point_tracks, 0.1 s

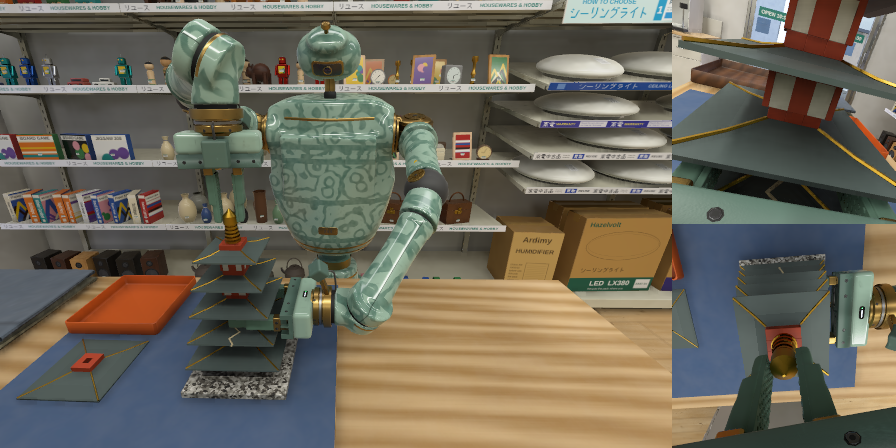R -163 -16 486, 0 93 36, 99 -4 12, 21. L -158 139 547, -100 -1 3, 3 -37 93, 72. Base. Camera 459, 0 -93 -36
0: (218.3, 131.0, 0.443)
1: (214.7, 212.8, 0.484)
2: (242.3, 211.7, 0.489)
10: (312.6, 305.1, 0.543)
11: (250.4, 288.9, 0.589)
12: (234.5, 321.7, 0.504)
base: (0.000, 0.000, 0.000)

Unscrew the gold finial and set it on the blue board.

0: (218.8, 132.3, 0.444)
1: (222.3, 213.4, 0.486)
2: (235.8, 212.9, 0.489)
10: (312.5, 304.9, 0.542)
11: (247.2, 295.3, 0.570)
12: (238.2, 313.6, 0.522)
